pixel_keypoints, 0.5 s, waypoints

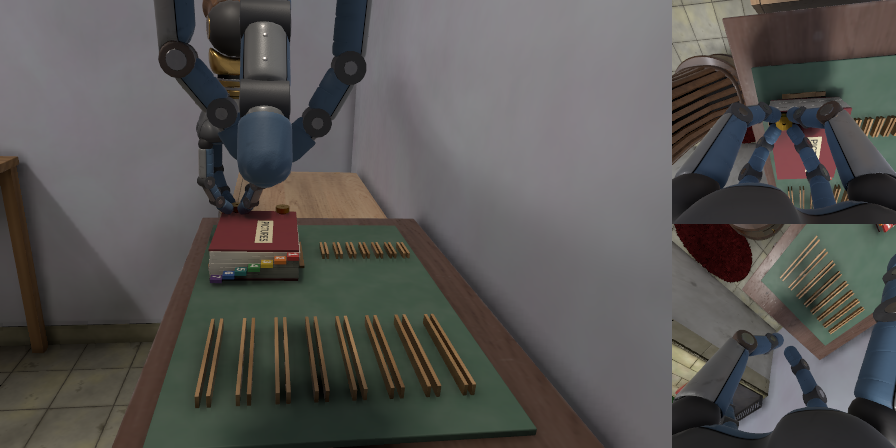R -48 -60 333, -5 94 34, 99 0 14, 9, tips 0 -14 179, 146 0 157, 0 14 179, -146 0 158. L -174 -38 846, -5 94 34, 67 -22 71, 19, tips 0 20 178, 19 0 177, 0 -19 178, -19 0 177. Base. Camera 1217, 5 -94 -34

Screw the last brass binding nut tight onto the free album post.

R430107499406367499454369501t500500500i500500500m500500500r500500500 L399364499407467482394466517t500495497i491500495m500511494r509500495 B500500500
